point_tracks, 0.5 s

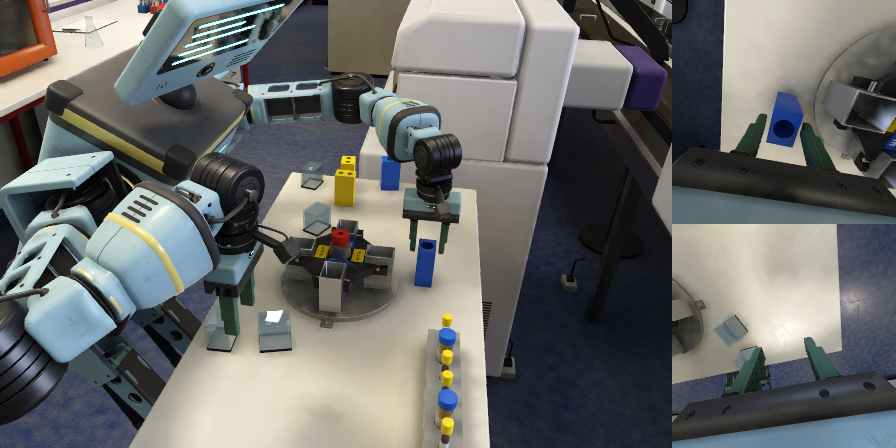R -140 128 811, -2 85 52, -19 51 -84, 55. L 190 45 1161, -1 86 52, -98 -10 15, 48. Base. Camera 727, 1 -86 -52
0: (232.4, 241.9, 0.748)
1: (247.4, 294.7, 0.842)
2: (229.9, 328.1, 0.779)
10: (431.8, 194.0, 1.099)
11: (410.0, 243.1, 1.166)
12: (442.7, 246.4, 1.156)
base: (0.000, 0.000, 0.000)

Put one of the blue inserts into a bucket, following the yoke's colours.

0: (232.4, 241.9, 0.748)
1: (247.4, 294.7, 0.842)
2: (229.9, 328.0, 0.779)
10: (432.7, 187.5, 1.092)
11: (415.9, 237.8, 1.157)
12: (438.3, 240.1, 1.150)
